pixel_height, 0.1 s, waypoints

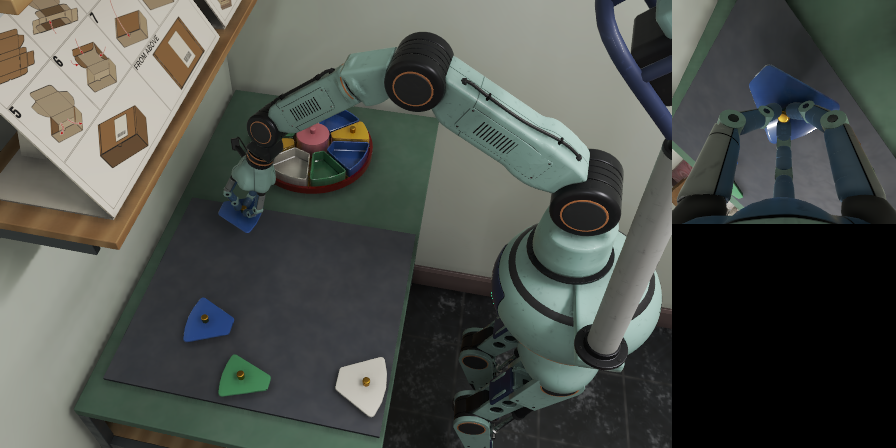R -212 1087 965, -32 95 -3, 94 32 8, 9, tips 0 -12 146, 10 6 146, -13 7 146. Base. Camera 1177, 0 77 64, 100 0 0

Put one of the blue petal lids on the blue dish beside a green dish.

R265190097500501499491t500514492i484491489m519488488 B500500500
